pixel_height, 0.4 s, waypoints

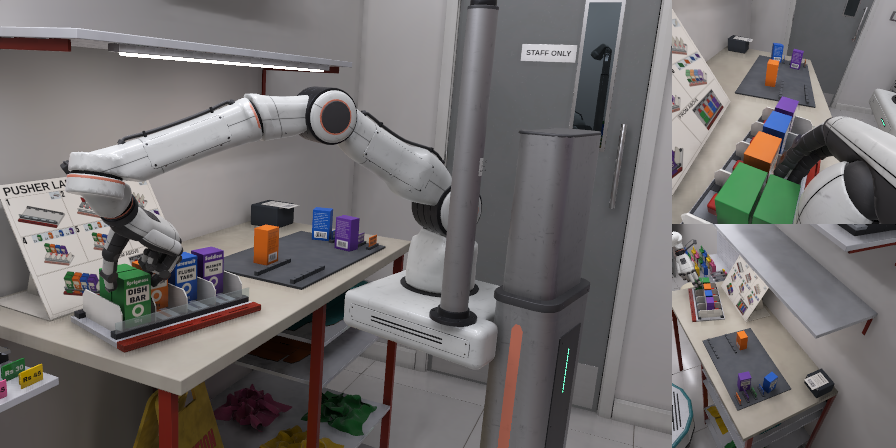R -375 394 1178, -30 92 26, 66 0 75, 64, tips 22 23 176, 34 108 178, 9 109 178, -14 60 80, -31 59 73. Base. Camera 513, 1 22 98, 100 -5 0

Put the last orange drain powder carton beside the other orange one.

R135251170500500500510t500495500i500506500m500506500r500497512l501497511
